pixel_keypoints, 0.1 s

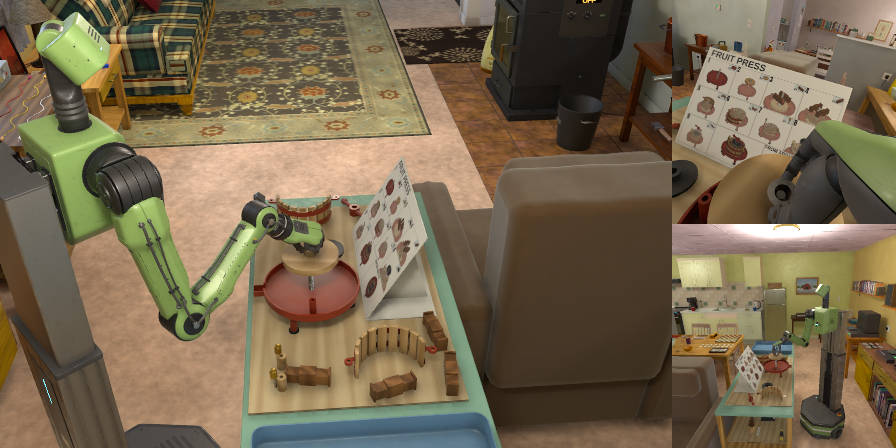R -70 61 1816, 4 55 83, 99 -16 6, 13, tips 14 29 124, 15 69 125, 6 45 63, -10 43 56. Base. Camera 1292, -1 -82 -57

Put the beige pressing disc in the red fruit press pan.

R470511509469548509476546508t505540480i509457477m500500500r500500500 B500500500
